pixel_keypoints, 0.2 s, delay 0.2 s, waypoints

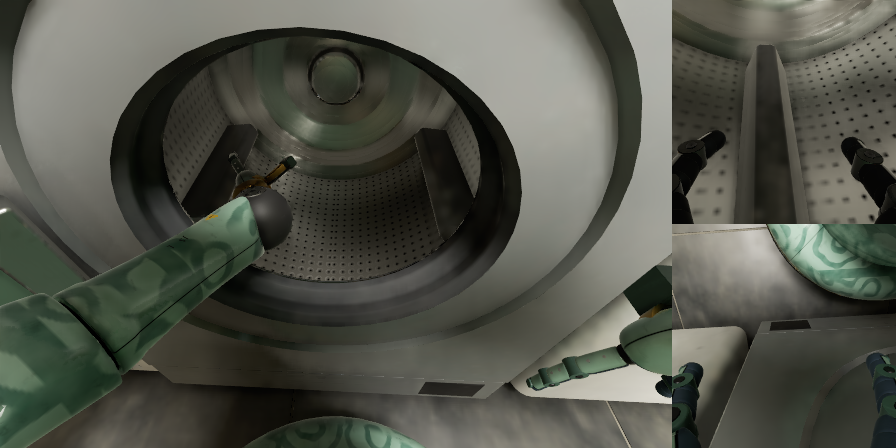R 207 124 235, 0 70 71, -100 -3 3, 83, tips 0 -50 96, 0 49 97. L -130 -74 469, -30 -40 87, 53 69 50, 62, tips 0 36 97, 0 -36 97. Head 3 46. Camera 653, 0 -70 -72

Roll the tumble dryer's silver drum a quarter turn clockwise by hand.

R890623493834744497697734497 L422470544424452524391397517t500500500i500500500 E500504
